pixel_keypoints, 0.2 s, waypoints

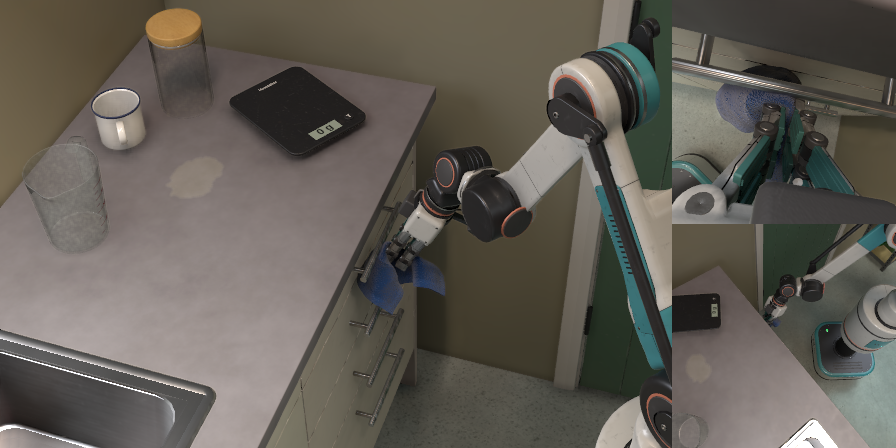R 111 53 1976, -36 55 75, 36 -66 66, 5. Camera 2198, -5 -72 -69

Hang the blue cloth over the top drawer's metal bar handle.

R587486501556549502560537500
